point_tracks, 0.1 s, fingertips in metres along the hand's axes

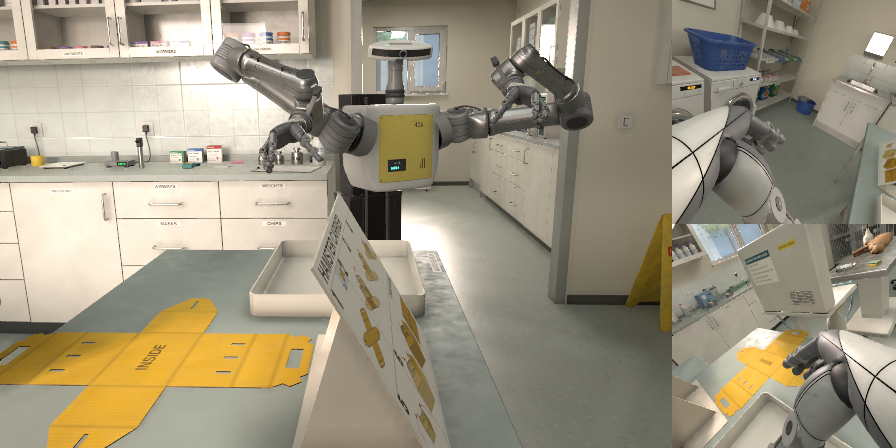R -97 -157 1256, 36 73 -59, -92 16 -36, 104, tips 9 -10 133, 25 112 135, 7 113 135, -11 113 131. L 477 -284 1415, -51 76 -40, -72 -13 68, 104, tips 9 10 133, 25 -112 135, 6 -113 135, -11 -113 131. Base. Camera 1236, -2 -97 -22
0: (279.5, 125.5, 1.327)
1: (318.6, 153.9, 1.279)
2: (269.2, 159.7, 1.234)
3 thumb: (0.009, -0.010, 0.133)
4 index: (0.025, 0.112, 0.135)
5 middle: (0.007, 0.113, 0.135)
6 ring: (-0.011, 0.113, 0.131)
10: (529.5, 87.3, 1.464)
11: (491.9, 117.0, 1.457)
12: (536.0, 116.5, 1.373)
13 thumb: (0.009, 0.010, 0.133)
14 index: (0.025, -0.112, 0.135)
15 middle: (0.006, -0.113, 0.135)
16 ring: (-0.011, -0.113, 0.131)
base: (0.000, 0.000, 0.000)

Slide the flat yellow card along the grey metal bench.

0: (279.2, 125.8, 1.327)
1: (318.3, 154.1, 1.278)
2: (269.0, 159.9, 1.233)
10: (529.4, 87.3, 1.463)
11: (491.8, 117.0, 1.457)
12: (535.9, 116.6, 1.373)
base: (-0.032, -0.052, 0.093)
